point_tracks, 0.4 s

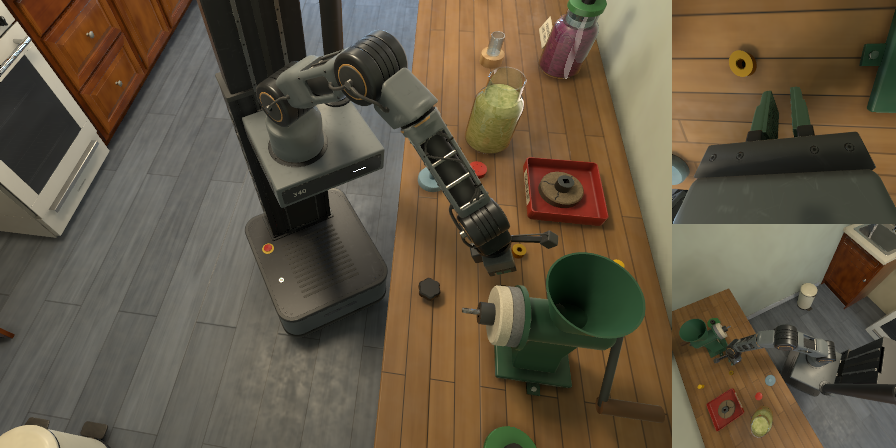R 359 84 925, 48 46 74, 1 84 -53, 18. Base. Camera 890, -5 -54 -84
0: (490.0, 237.3, 0.836)
1: (500.2, 253.9, 0.935)
2: (504.1, 269.9, 0.915)
base: (0.000, 0.000, 0.000)

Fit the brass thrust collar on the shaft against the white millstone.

0: (501.4, 214.9, 0.823)
1: (508.5, 227.1, 0.932)
2: (516.6, 257.2, 0.893)
